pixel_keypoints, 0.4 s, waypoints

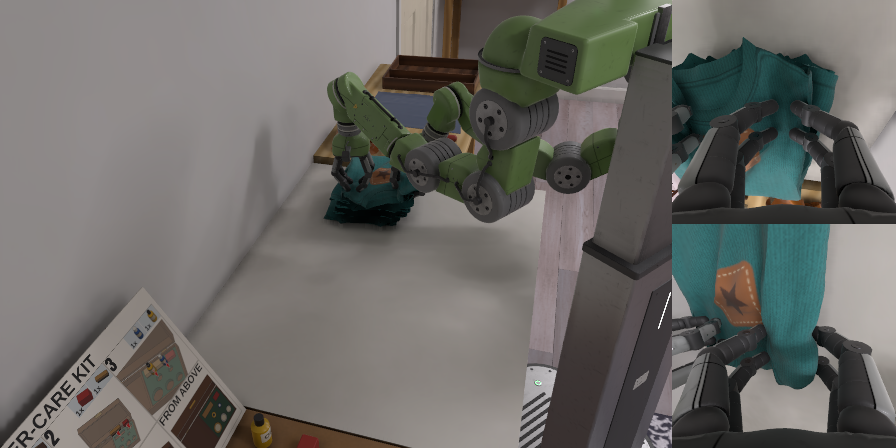R 180 -101 1581, -36 72 60, 92 40 7, 36, tips 19 -26 147, 18 27 146, -18 27 147, -18 -26 147. L 48 -105 1603, 9 82 57, -98 -4 21, 13, tips 18 14 147, 18 -14 147, -18 -15 146, -18 14 146. Base. Camera 916, -5 -82 -57

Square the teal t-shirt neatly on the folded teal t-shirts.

R590384500558432500581447500t500496500i500503500m500503500r500496500 L517372494509434495524435496t500504500i500498500m500500500r500505501 B500500500
